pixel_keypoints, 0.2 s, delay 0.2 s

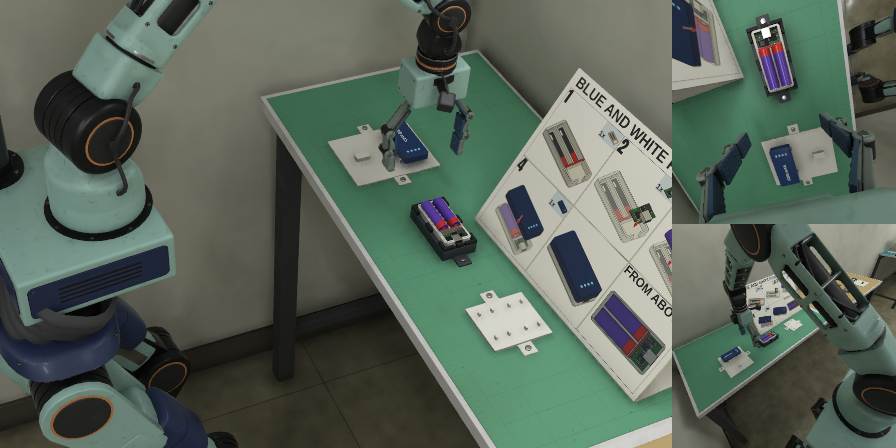R 144 -115 1799, -5 73 68, -91 24 -33, 115. Base. Camera 1204, 5 -74 -68

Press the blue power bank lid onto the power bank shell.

R588289521592343533567410506
